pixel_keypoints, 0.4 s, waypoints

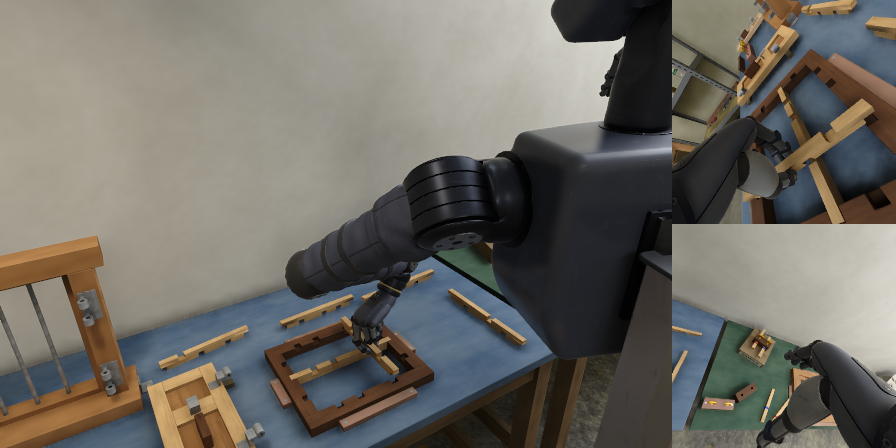R 625 -280 966, 4 91 41, -13 -41 90, 96, tips 15 -12 123, 21 106 124, 4 106 125, -13 107 122, -28 104 102. L 81 291 1071, 11 96 26, 86 -22 46, 11, tips 15 -33 125, 24 -58 126, 6 -59 126, -10 -41 61, -21 -40 55. Base. Camera 1653, -4 -91 -41

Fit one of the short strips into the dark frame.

R798217500t500500500 L528612500536678498529682502t500494498i500503499m500502499r500500500l500500500 B500500500
